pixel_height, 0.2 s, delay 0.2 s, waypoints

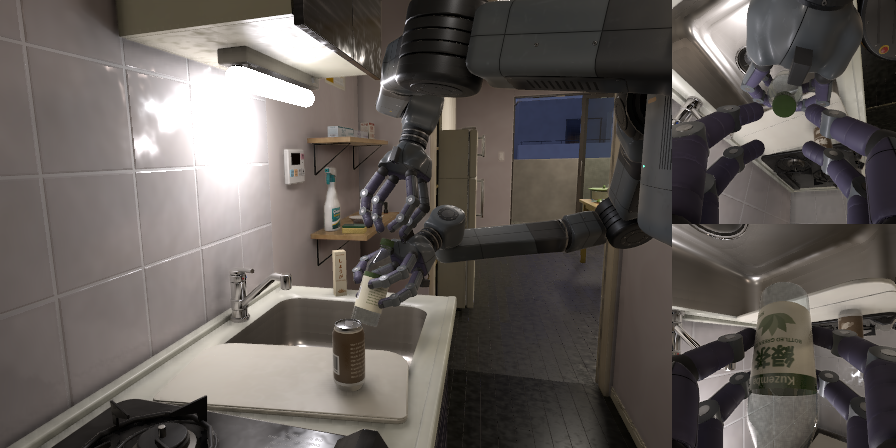R 64 277 890, -74 40 -54, 59 0 -80, 49, tips 22 -34 175, 22 35 175, -22 22 173, -22 -23 173. L 103 146 918, -34 91 -26, 72 7 -69, 42, tips 22 30 176, 22 -30 176, -22 -31 176, -22 30 176. Camera 376, 0 15 99, 100 3 0

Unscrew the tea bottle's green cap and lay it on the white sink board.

R369288099500500500486t500510498i501486497m500500500r501500500 L385226225501498500496t500497500i500504500m500504499r500496500
